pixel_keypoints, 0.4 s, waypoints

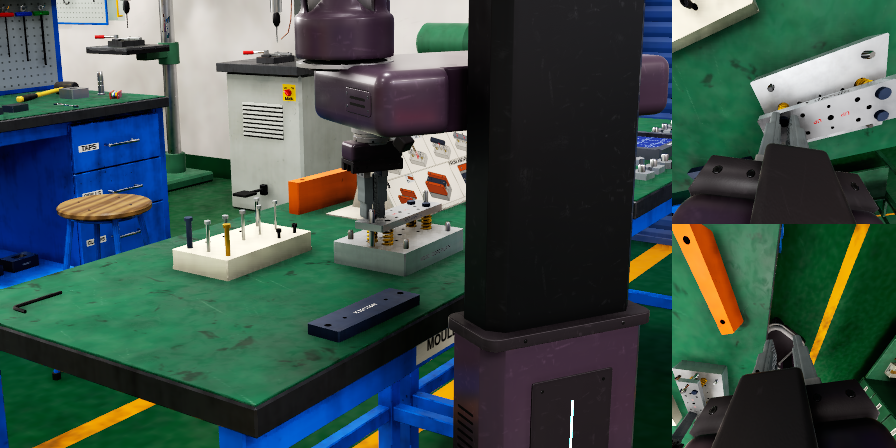R 496 -152 1814, 1 97 25, 96 5 -26, 26. L 63 -24 1680, 1 97 25, 91 -11 39, 14. Base. Camera 487, -2 -97 -25

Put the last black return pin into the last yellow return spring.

R765282500 L535374500548474501522478498 B500500500
